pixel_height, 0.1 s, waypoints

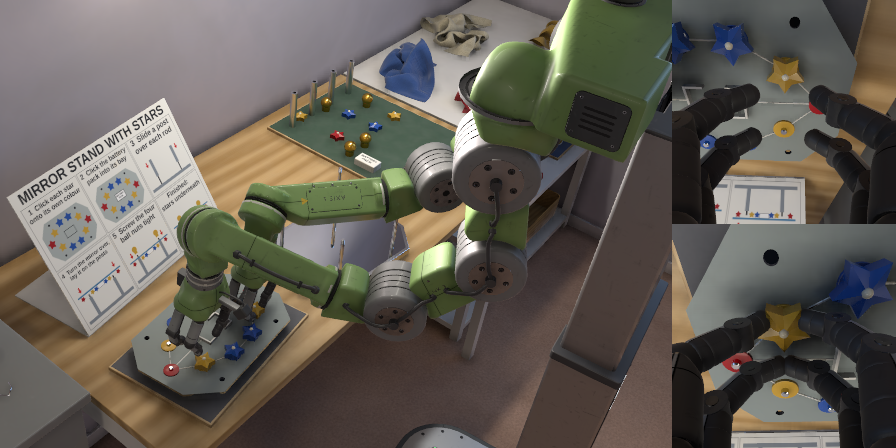R -74 1118 1094, -10 99 6, -50 0 -87, 15, tips 18 -15 145, 18 16 145, -18 5 142, -18 -5 142. L -151 1059 958, -9 99 8, -51 2 -86, 34, tips 19 25 147, 18 -25 146, -18 -25 147, -18 25 146. Base. Camera 1172, 5 64 77, 100 -8 0

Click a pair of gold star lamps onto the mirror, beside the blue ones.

R249304051501500499485t500508497i500488496m500492496r500508496 L197334112500499501501t500500500i500499500m500500500r500500500 B500500500
